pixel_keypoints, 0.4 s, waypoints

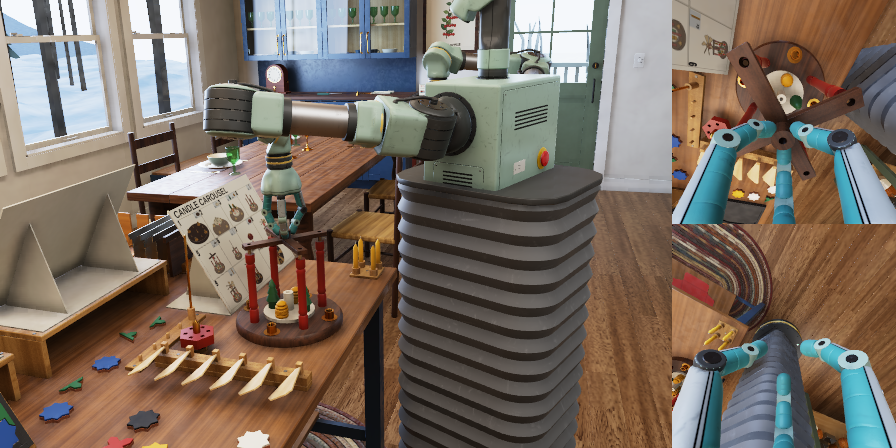R 303 -250 1822, 3 95 30, 96 6 -29, 44, tips 0 -30 146, 26 15 147, -26 15 147. L -118 14 1417, 6 95 30, 85 -21 48, 20, tips 0 16 146, 16 -9 146, -16 -9 147. Base. Camera 672, -3 -95 -30

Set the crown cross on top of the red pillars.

R600313500588374501612374499t500499500i500500499m500500500 L444439502453512500444515505t499485493i482510489m520513487 B500500500
